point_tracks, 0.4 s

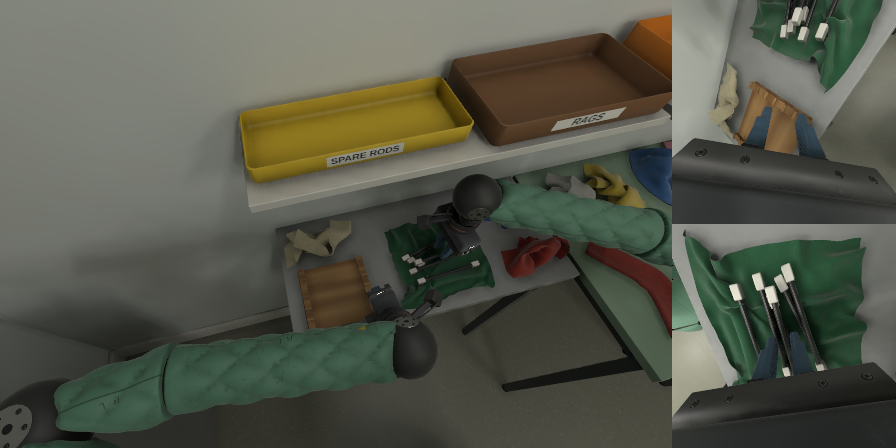R 262 63 780, -4 55 84, -33 -80 51, 19. L 96 166 688, -6 -11 99, 39 91 12, 34. Base. Camera 748, -3 -52 -85
0: (458.7, 221.6, 0.680)
1: (444.8, 254.9, 0.770)
2: (436.9, 241.9, 0.790)
10: (392.7, 322.0, 0.568)
11: (383.8, 309.9, 0.691)
12: (374.6, 288.0, 0.684)
base: (0.000, 0.000, 0.000)

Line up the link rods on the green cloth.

0: (456.3, 225.5, 0.692)
1: (442.6, 258.0, 0.782)
2: (434.7, 245.1, 0.802)
